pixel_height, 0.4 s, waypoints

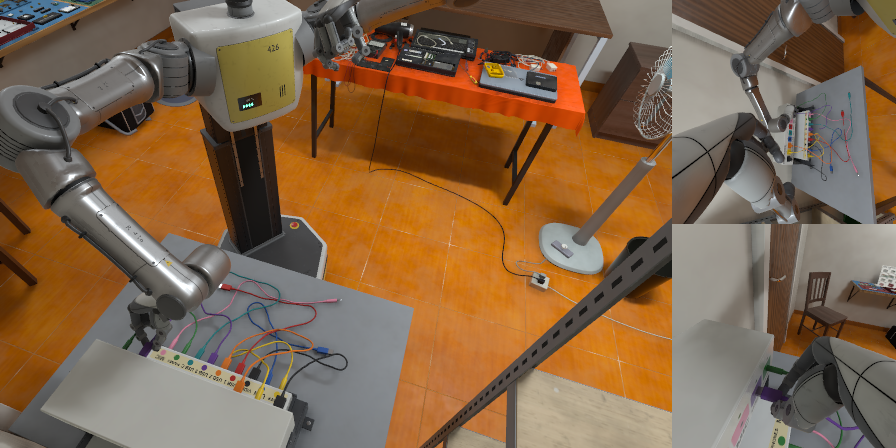R -345 750 311, -13 89 -43, -93 4 37, 2, tips 17 38 134, 17 64 135, 7 48 67, -11 47 60. L 37 357 721, 31 86 -40, 86 -8 50, 16, tips 16 -28 122, 17 -74 123, 6 -47 80, -11 -43 71. Base. Camera 923, 3 76 65, 100 -4 0

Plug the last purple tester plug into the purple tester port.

R149343174501500499498t501525489i505474488m500500501r500500500 L346065567500500500501t500501500i499501500m500500500r500500500 B500500500
